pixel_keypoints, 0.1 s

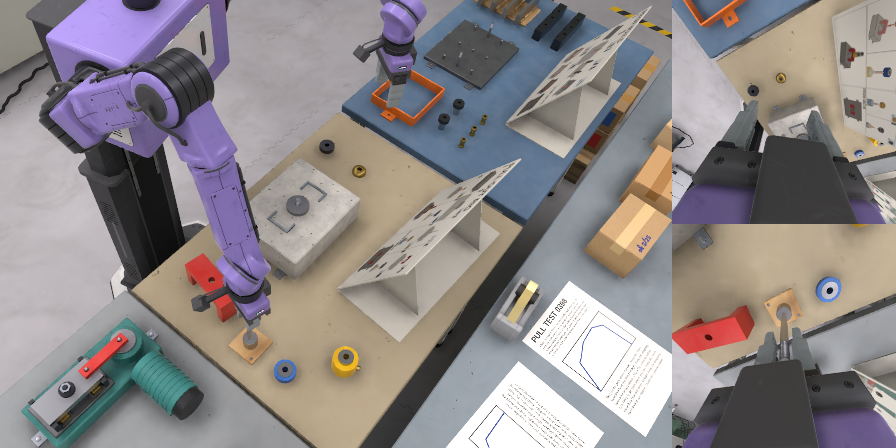R -177 189 1213, -8 56 82, 59 70 -41, 24. L 119 -310 1384, -8 56 82, 28 80 -52, 70. Base. Camera 1237, 8 -56 -82

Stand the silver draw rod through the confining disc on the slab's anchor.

R410596500410632496415643504 B500500500
